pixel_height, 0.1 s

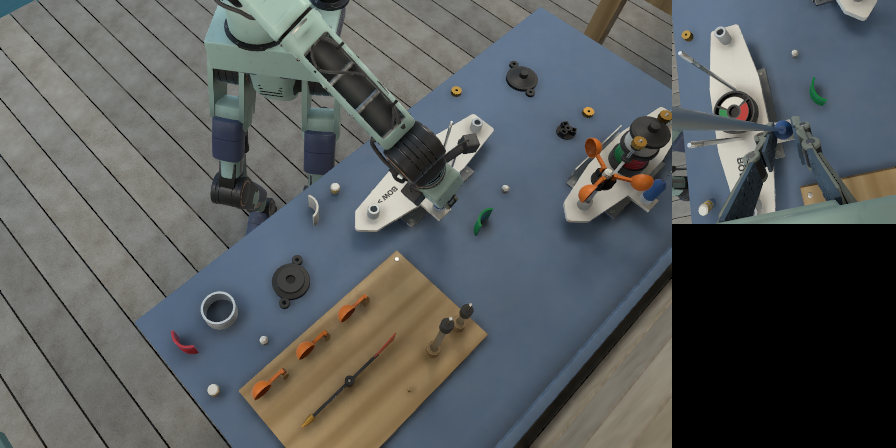R 203 900 541, 32 90 29, 69 -1 -72, 23. Base. Camera 1004, 0 88 47, 100 0 0

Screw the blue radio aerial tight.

R441193102501556500489 B500500500
